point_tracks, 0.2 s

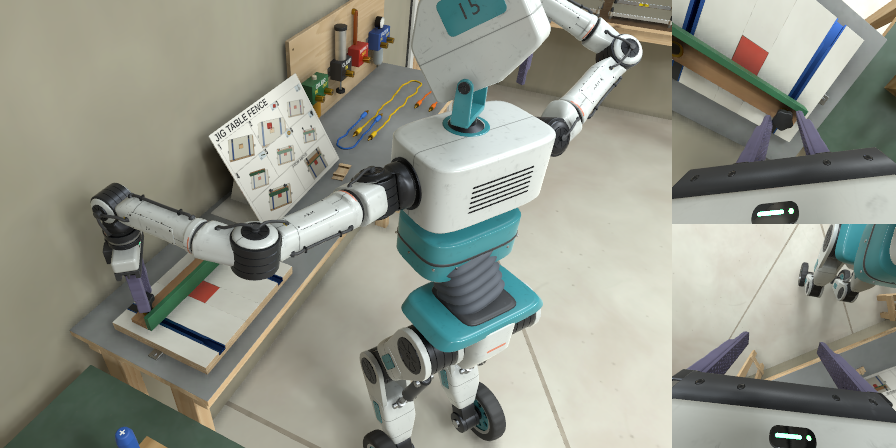R 465 -389 1532, 0 78 63, -88 31 -37, 128. L -418 161 1195, 1 77 63, 22 62 -76, 46. Base. Camera 965, 0 -77 -63
0: (510.0, 41.4, 1.456)
1: (521.3, 78.2, 1.559)
2: (480.9, 89.4, 1.504)
10: (130.0, 256.2, 1.118)
11: (142.7, 307.7, 1.170)
12: (144.1, 286.0, 1.219)
base: (0.000, 0.000, 0.000)

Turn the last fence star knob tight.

0: (510.0, 41.4, 1.456)
1: (521.3, 78.3, 1.559)
2: (480.9, 89.4, 1.504)
10: (130.3, 256.2, 1.118)
11: (150.0, 305.4, 1.175)
12: (137.5, 288.1, 1.214)
